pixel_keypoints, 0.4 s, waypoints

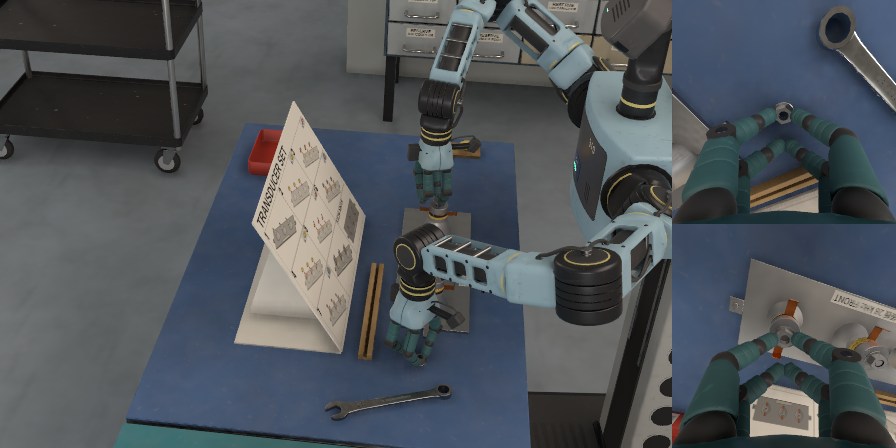R 191 -56 1945, -1 81 58, 18 58 -80, 12, tips 18 -13 131, 19 15 131, -19 6 128, -19 -6 128. L 132 220 1682, -2 82 58, -63 44 -64, 13, tips 18 14 131, 19 -15 131, -19 -6 128, -19 7 128. Base. Camera 1164, 2 -82 -58

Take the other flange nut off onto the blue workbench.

R605387494596463488605465499t500509496i500485494m500494497r500506497 L579607500571691502578683498t500492497i500512495m500503499r500496499 B500500500
